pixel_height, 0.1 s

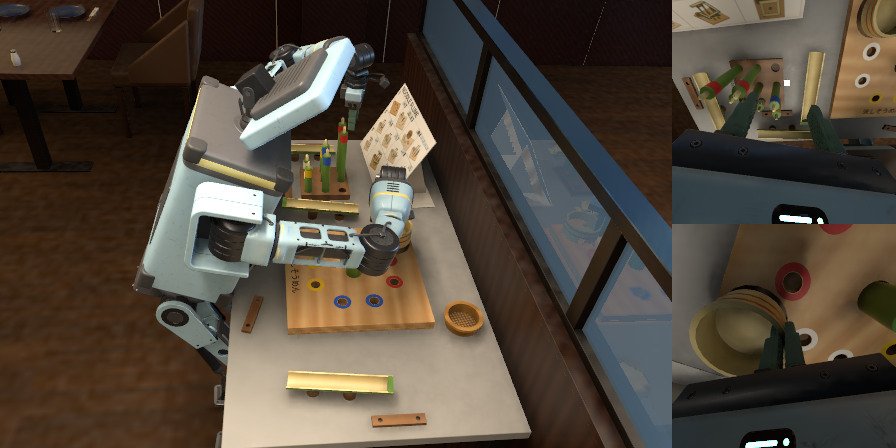R 205 1104 1275, 0 100 0, -65 0 -76, 5. L 100 878 1558, 0 100 -1, -17 -1 -98, 64. Base. Camera 1193, 3 64 77, 100 -5 0

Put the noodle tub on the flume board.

R384236084500500500495 L352120315 B500500500
